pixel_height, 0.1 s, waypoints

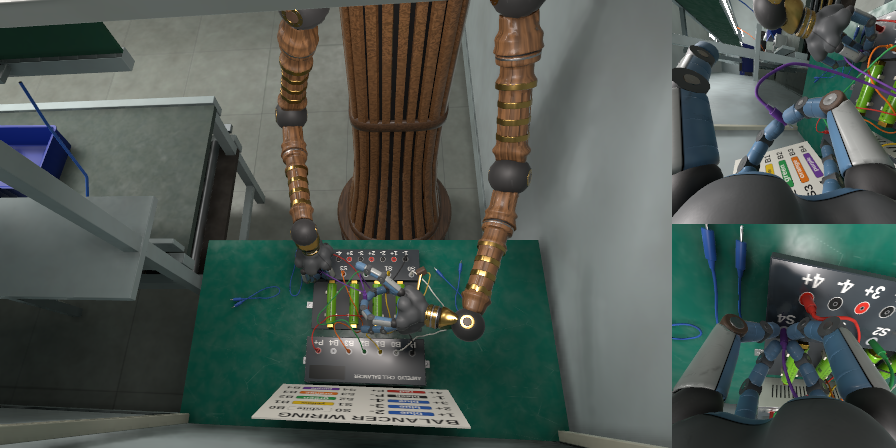R -199 1407 419, 4 99 -15, 79 -12 -60, 20, tips 0 -22 176, 19 0 174, 0 18 174, -18 0 174. L -41 1141 258, -93 21 30, 37 53 76, 4, tips 0 12 161, 115 0 177, 0 -12 161, -116 0 177. Base. Camera 1466, -9 92 39, 99 10 0

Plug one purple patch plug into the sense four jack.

R319271069499500500513t500493503i509500504m500510504r490500504 L362298325499499500496t500490492i501500500m500517487r500500500 B500500500
